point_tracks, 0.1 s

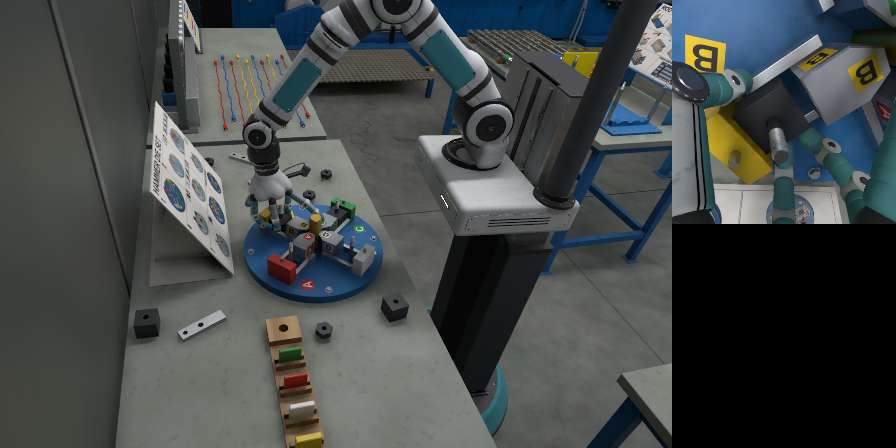R -152 -5 1235, 8 83 55, -44 53 -73, 45, tips 0 -51 147, 111 -36 130, 12 17 146, -12 17 147, -111 -36 130. Base. Camera 835, 8 -78 -62
0: (268.3, 180.2, 1.169)
1: (282.4, 214.7, 1.259)
2: (268.9, 228.0, 1.212)
3: (0.000, -0.051, 0.147)
4: (0.111, -0.036, 0.130)
5: (0.012, 0.017, 0.146)
6: (-0.012, 0.017, 0.147)
7: (-0.111, -0.036, 0.130)
base: (0.000, 0.000, 0.000)

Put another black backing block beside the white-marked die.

0: (268.2, 179.9, 1.168)
1: (283.0, 213.8, 1.261)
2: (268.2, 228.5, 1.208)
3: (0.000, -0.037, 0.147)
4: (0.110, -0.036, 0.132)
5: (0.021, 0.029, 0.147)
6: (-0.020, 0.028, 0.148)
7: (-0.112, -0.036, 0.129)
